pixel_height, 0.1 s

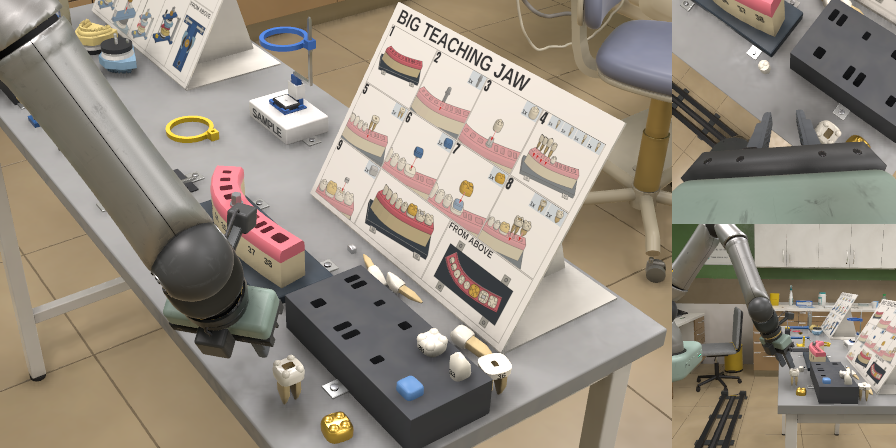R -107 753 876, 13 87 48, 97 0 -26, 34. Camera 809, 0 56 83, 100 0 0

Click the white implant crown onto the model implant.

R242339056500501500500
